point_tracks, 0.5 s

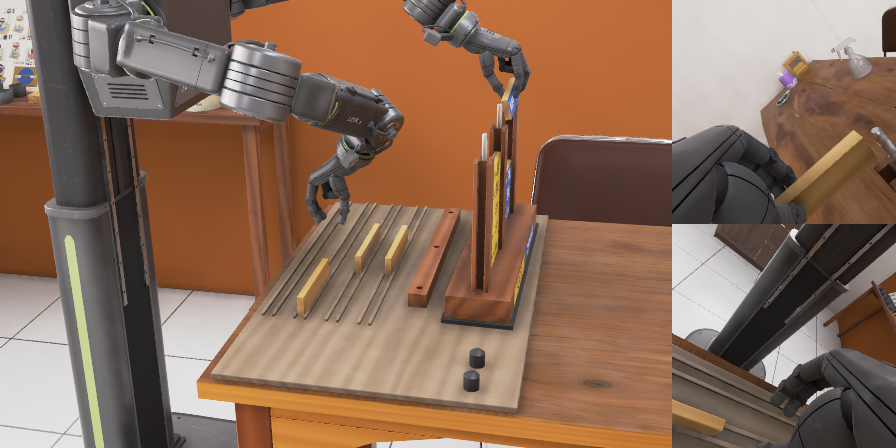R -8 -13 1614, 10 93 36, -84 -12 52, 30, tips 13 18 105, 21 60 106, 5 61 105, -8 34 56, -18 33 50. L 292 -222 1600, 29 91 29, -91 17 37, 6, tips 13 -30 105, 20 -48 105, 6 -48 105, -9 -36 47, -18 -35 43. Base. Camera 1479, -3 -93 -38
0: (323.0, 147.5, 1.570)
1: (342.6, 217.0, 1.601)
2: (317.8, 213.6, 1.627)
3: (0.013, 0.018, 0.105)
4: (0.021, 0.060, 0.106)
5: (0.005, 0.061, 0.105)
6: (-0.008, 0.034, 0.056)
7: (-0.018, 0.033, 0.050)
10: (491.5, 21.3, 1.565)
11: (501.2, 92.7, 1.605)
12: (516.4, 89.2, 1.595)
13: (0.013, -0.030, 0.105)
14: (0.020, -0.048, 0.105)
15: (0.006, -0.048, 0.105)
16: (-0.009, -0.036, 0.047)
17: (-0.018, -0.035, 0.043)
base: (0.000, 0.000, 0.000)

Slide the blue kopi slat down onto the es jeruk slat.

0: (323.4, 160.0, 1.580)
1: (344.5, 227.3, 1.616)
2: (316.5, 227.1, 1.629)
4: (0.021, 0.061, 0.106)
5: (0.005, 0.060, 0.105)
7: (-0.017, 0.032, 0.050)
10: (491.4, 21.6, 1.566)
11: (502.9, 92.6, 1.604)
12: (514.6, 89.9, 1.597)
13: (0.015, -0.047, 0.099)
14: (0.018, -0.040, 0.102)
15: (0.004, -0.040, 0.101)
